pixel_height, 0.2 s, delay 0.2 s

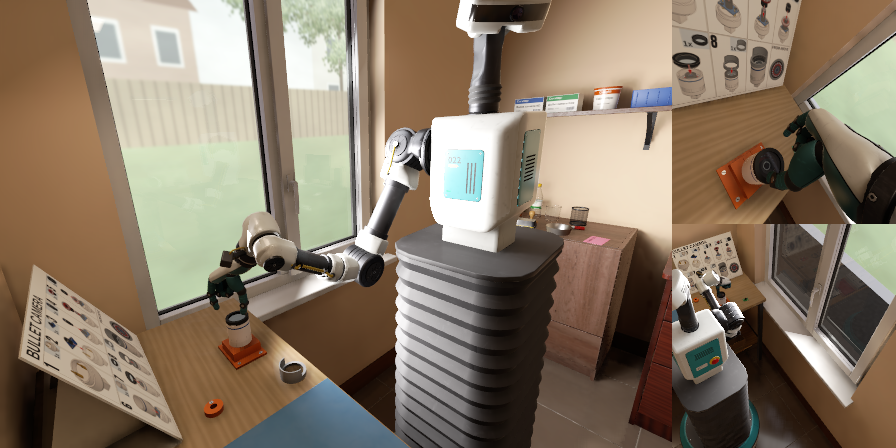R -278 400 688, -1 100 0, -94 0 33, 42, tips 15 8 124, 15 85 126, 7 44 71, -10 40 63, -22 40 56. Base. Camera 520, -1 28 96, 100 5 0

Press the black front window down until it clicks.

R222308110501500499499t500500500i500500500m500500503r500500503l501500503 B500500500
